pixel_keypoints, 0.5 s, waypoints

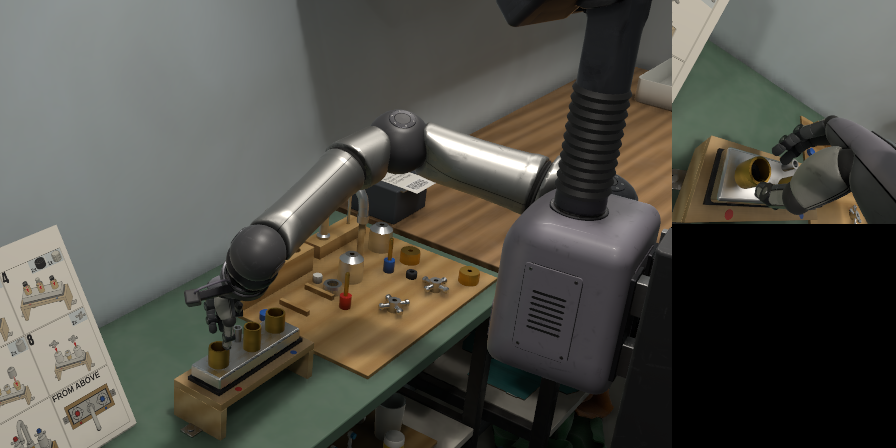R -158 152 1441, -7 89 45, -38 -44 81, 30, tips 12 18 105, 20 61 106, 5 61 105, -8 34 55. Base. Camera 928, 7 -89 -45

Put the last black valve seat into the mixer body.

R478480604473598599473571601t500500500i500500500m500500500r500500500 B500500500
